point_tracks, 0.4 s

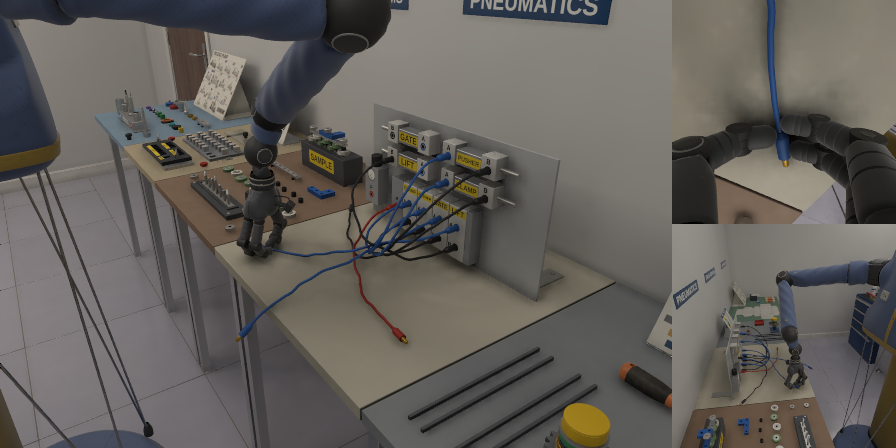R -176 68 1338, -2 89 46, -50 39 -77, 8, tips 0 -19 159, 15 6 160, -15 16 160. Base. Camera 639, -3 -90 -43
0: (262.5, 206.9, 1.282)
1: (267.8, 247.8, 1.348)
2: (261.1, 252.5, 1.327)
3: (0.000, -0.019, 0.159)
4: (0.015, 0.006, 0.160)
5: (-0.015, 0.016, 0.160)
base: (0.000, 0.000, 0.000)

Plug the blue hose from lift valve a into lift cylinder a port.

0: (262.0, 194.0, 1.264)
1: (266.8, 236.7, 1.327)
2: (261.3, 239.9, 1.312)
3: (0.000, -0.012, 0.156)
4: (0.015, 0.002, 0.158)
5: (-0.015, 0.011, 0.158)
